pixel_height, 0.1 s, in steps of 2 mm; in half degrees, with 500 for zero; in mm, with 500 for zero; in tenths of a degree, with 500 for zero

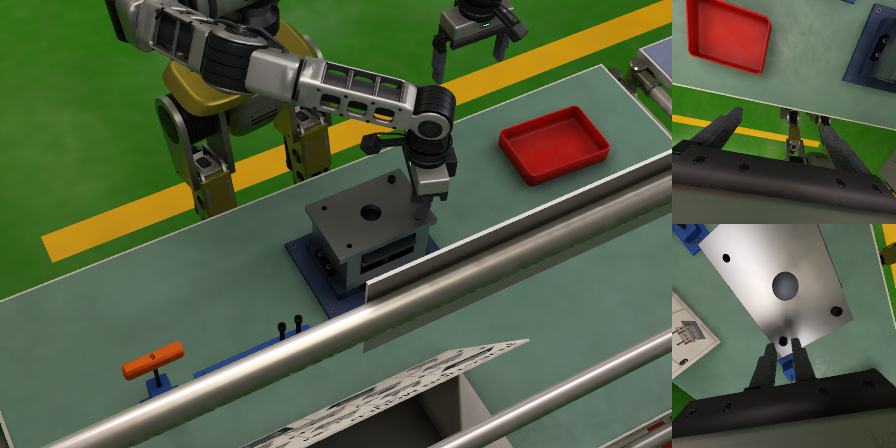R 156 1287 1016, -1 100 0, -16 0 99, 22. L 248 1241 1281, 0 100 0, -89 0 -46, 110. Base. Camera 2374, 2 80 60, 100 -2 0

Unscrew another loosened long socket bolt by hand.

R418207539 L468063567
